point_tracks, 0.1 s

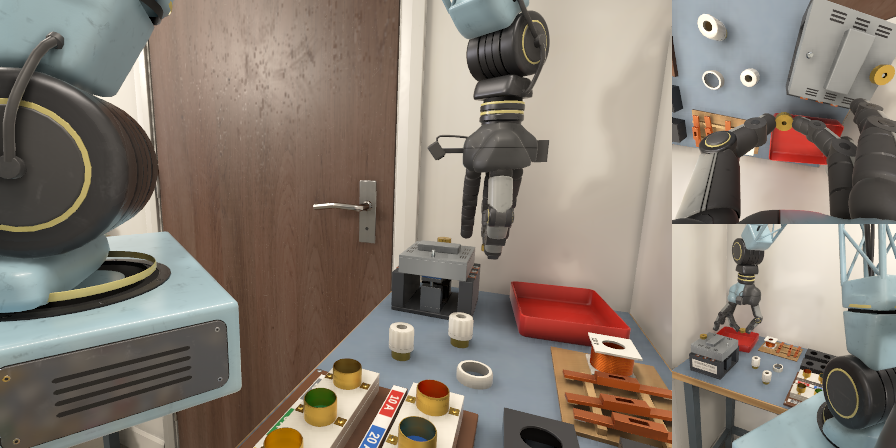R 242 25 575, 0 98 18, 27 -17 95, 19, tips 0 -22 176, 30 95 176, 0 20 177, -30 95 176. Camera 264, 0 -99 -17
0: (496.8, 160.9, 0.553)
1: (492.2, 242.0, 0.556)
2: (488.9, 236.6, 0.594)
3: (0.000, -0.022, 0.176)
4: (0.030, 0.095, 0.176)
5: (0.000, 0.020, 0.177)
6: (-0.030, 0.095, 0.176)

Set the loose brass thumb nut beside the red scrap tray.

0: (499.2, 165.1, 0.551)
1: (493.7, 245.3, 0.562)
2: (493.7, 241.8, 0.584)
3: (0.000, -0.009, 0.170)
4: (0.030, 0.095, 0.177)
5: (0.000, 0.001, 0.170)
6: (-0.030, 0.095, 0.177)
